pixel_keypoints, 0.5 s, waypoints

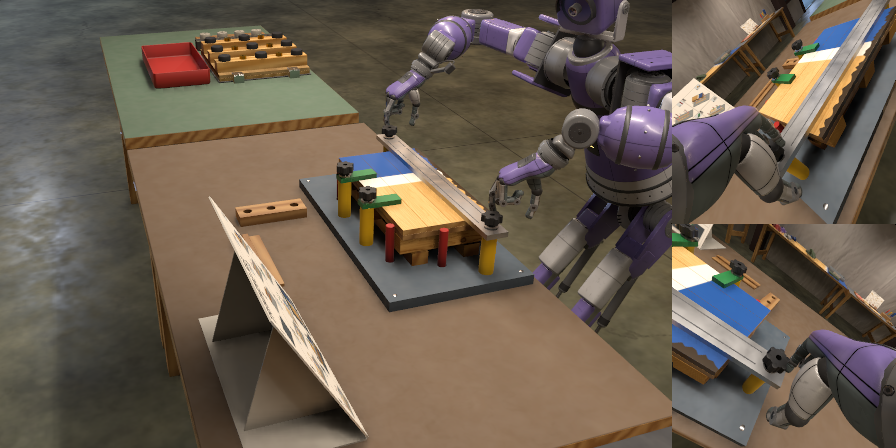R 177 -278 2013, -1 89 46, -95 14 -29, 36, tips 15 14 124, 13 86 125, 7 43 74, -10 40 66. L 368 -27 1532, -1 89 46, 98 10 -17, 36, tips 15 -14 124, 17 -86 126, 7 -43 74, -10 -40 66. Base. Camera 847, 0 -89 -46

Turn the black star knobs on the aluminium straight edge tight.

R570290482577354482561357483t500500500i502491500m500500500r500500500 L681413476686495477662491476t500500500i498511500m500500500r500499500 B500500500
